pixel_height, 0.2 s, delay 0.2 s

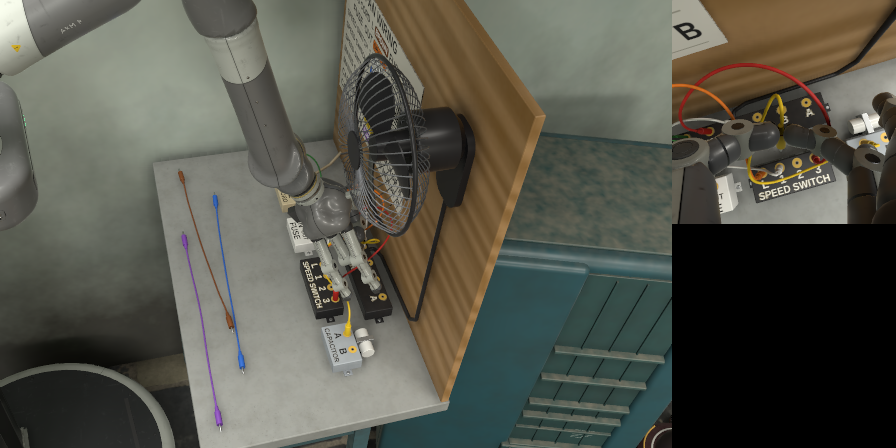R 121 1070 952, 57 82 6, -5 11 -99, 3, tips 0 -16 159, 30 94 176, 0 10 161, -30 95 176. Base. Camera 1211, 5 73 68, 100 -7 0

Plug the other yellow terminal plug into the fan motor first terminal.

R391268110488489475497t500515490i500501500m500476483r500500500 B500500500
